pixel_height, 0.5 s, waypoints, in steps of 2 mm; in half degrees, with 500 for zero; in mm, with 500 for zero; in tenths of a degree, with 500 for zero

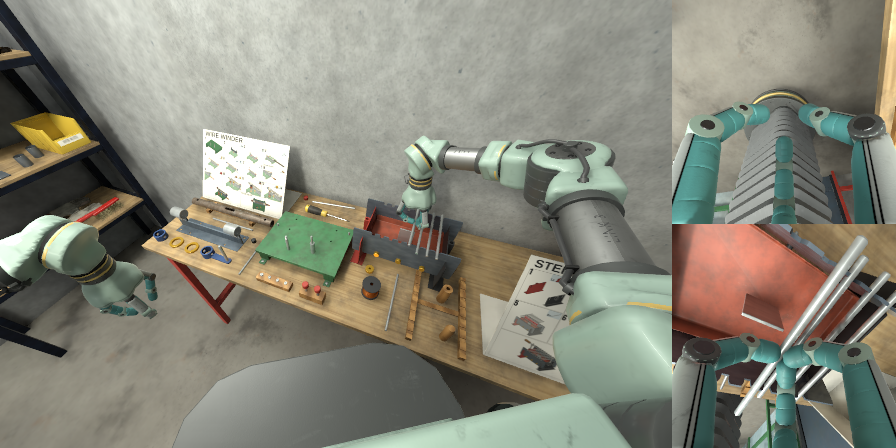R 258 536 518, 16 98 -6, 91 -17 -37, 3, tips 0 -12 132, 4 6 132, -7 6 131. L -453 533 243, 0 100 0, 8 0 100, 32, tips 0 24 146, 20 -12 146, -21 -12 147. Base. Camera 1520, 0 72 69, 100 0 0

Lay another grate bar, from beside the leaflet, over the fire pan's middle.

R413228479500500500513t500521482i477483471m522485473 L144305493500500500501t500500500i500499500m500500500
